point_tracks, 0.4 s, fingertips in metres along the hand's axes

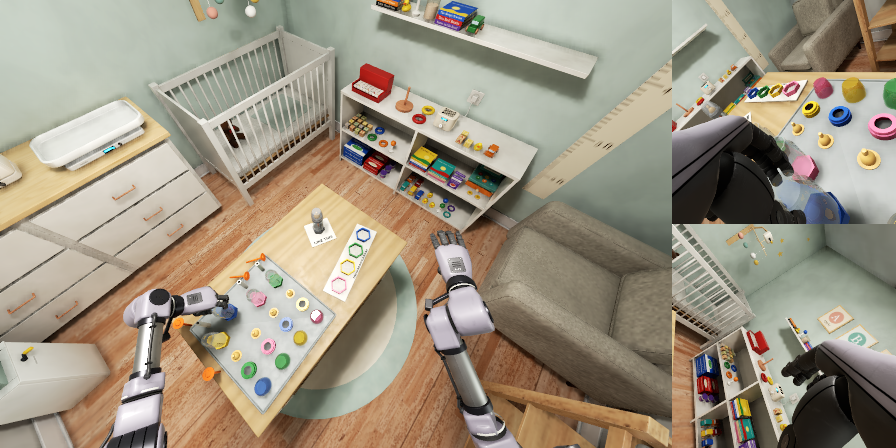R 315 92 677, 29 -3 96, -19 -98 3, 96, tips 15 -12 123, 26 105 124, 5 106 125, -16 106 122, -40 102 103. L -424 301 799, 0 48 88, -89 39 -22, 33, tips 15 -22 124, 23 -70 125, 5 -69 125, -11 -40 60, -27 -38 55. Base. Camera 1800, 0 -49 -87
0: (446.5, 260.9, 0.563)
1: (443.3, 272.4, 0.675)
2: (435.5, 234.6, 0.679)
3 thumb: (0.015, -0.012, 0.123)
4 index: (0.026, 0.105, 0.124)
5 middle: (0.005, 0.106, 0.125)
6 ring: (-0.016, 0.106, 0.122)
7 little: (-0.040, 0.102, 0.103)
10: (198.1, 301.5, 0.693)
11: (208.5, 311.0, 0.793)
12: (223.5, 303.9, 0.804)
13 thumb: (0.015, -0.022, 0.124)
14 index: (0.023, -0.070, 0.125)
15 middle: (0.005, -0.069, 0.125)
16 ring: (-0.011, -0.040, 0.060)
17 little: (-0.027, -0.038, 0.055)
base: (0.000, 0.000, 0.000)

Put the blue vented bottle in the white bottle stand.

0: (446.4, 260.9, 0.563)
1: (443.2, 272.4, 0.675)
2: (435.4, 234.6, 0.679)
10: (189.3, 285.6, 0.650)
11: (204.4, 298.1, 0.749)
12: (214.8, 290.2, 0.761)
13 thumb: (0.018, -0.050, 0.116)
14 index: (0.022, -0.055, 0.121)
15 middle: (0.005, -0.056, 0.121)
16 ring: (-0.011, -0.041, 0.057)
17 little: (-0.027, -0.039, 0.052)
